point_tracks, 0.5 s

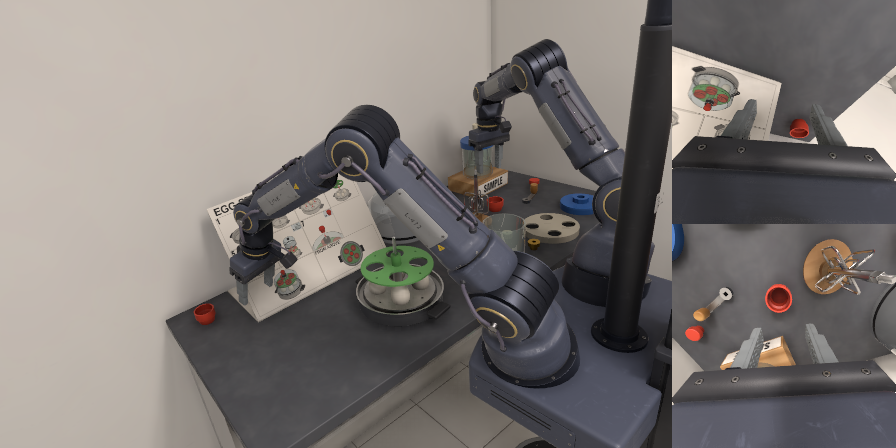R 466 -176 1422, 15 88 45, -93 27 -23, 54. L -182 149 1061, -11 78 62, -62 44 -66, 68. Camera 688, -15 -88 -44
0: (488.0, 127.1, 1.368)
1: (498.3, 162.5, 1.431)
2: (477.6, 168.4, 1.414)
10: (255.2, 249.4, 0.987)
11: (240.7, 299.1, 1.032)
12: (268.8, 278.7, 1.090)

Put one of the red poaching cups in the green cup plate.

0: (487.9, 127.1, 1.368)
1: (498.3, 162.4, 1.430)
2: (477.6, 168.4, 1.414)
10: (211.2, 262.5, 1.019)
11: (195.0, 306.0, 1.072)
12: (225.1, 286.1, 1.128)
